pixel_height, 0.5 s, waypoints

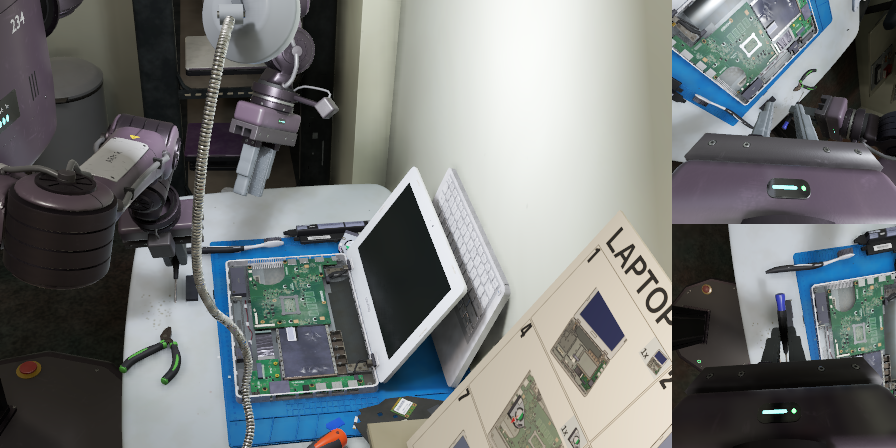R -209 820 1027, 7 92 39, 99 -10 6, 10. L -100 723 1074, -24 86 -45, -48 -51 -71, 30. Base. Camera 916, 2 59 81, 100 -4 0

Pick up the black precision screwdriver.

R192249126532528501498 L229185211486484512500 B500500500
